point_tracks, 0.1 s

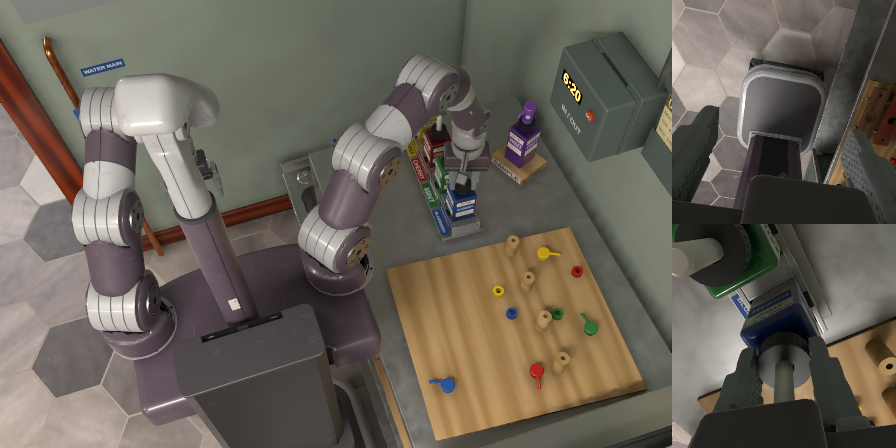R 292 -95 1645, 8 54 84, 100 0 -9, 37. L -313 -64 1613, 8 54 84, 95 -29 10, 94. Base. Camera 1511, -8 -54 -84
0: (466.2, 148.8, 1.544)
1: (449.5, 181.4, 1.648)
2: (474.7, 181.4, 1.643)
10: (182.1, 161.9, 1.513)
11: (220.2, 187.5, 1.619)
12: (171.0, 201.8, 1.607)
base: (0.000, 0.000, 0.000)

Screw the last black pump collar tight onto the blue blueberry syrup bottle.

0: (465.5, 148.9, 1.545)
1: (451.1, 177.0, 1.655)
2: (472.1, 186.1, 1.636)
10: (182.0, 162.1, 1.512)
11: (220.1, 187.6, 1.618)
12: (170.9, 202.0, 1.607)
